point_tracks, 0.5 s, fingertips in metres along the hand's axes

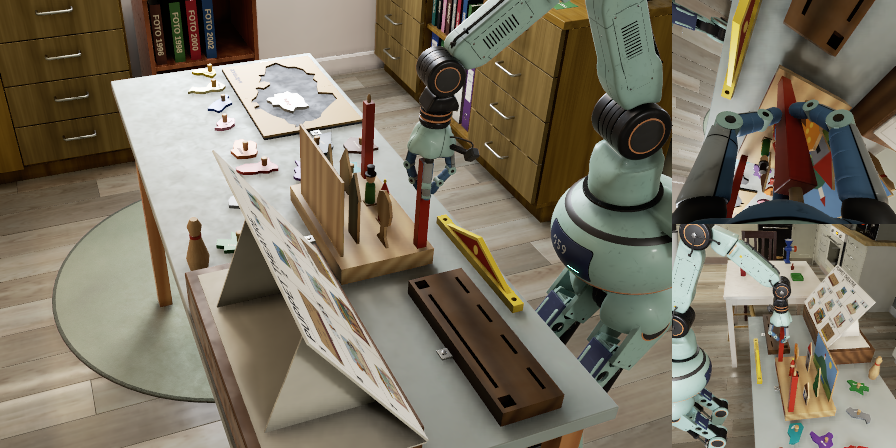R 180 -69 1566, -4 83 56, -95 15 -28, 13, tips 0 -11 143, 16 6 145, -15 6 145. Base. Camera 1878, 1 -82 -58
0: (431.9, 135.0, 1.499)
1: (433.0, 187.4, 1.571)
2: (417.8, 189.7, 1.562)
3 thumb: (0.000, -0.011, 0.143)
4 index: (0.016, 0.006, 0.145)
5 middle: (-0.015, 0.006, 0.145)
base: (0.000, 0.000, 0.000)

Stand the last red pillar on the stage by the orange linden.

0: (431.6, 140.4, 1.505)
1: (432.8, 192.2, 1.578)
2: (417.4, 194.6, 1.568)
3 thumb: (0.000, -0.007, 0.141)
4 index: (-0.018, 0.001, 0.123)
5 middle: (0.020, -0.001, 0.121)
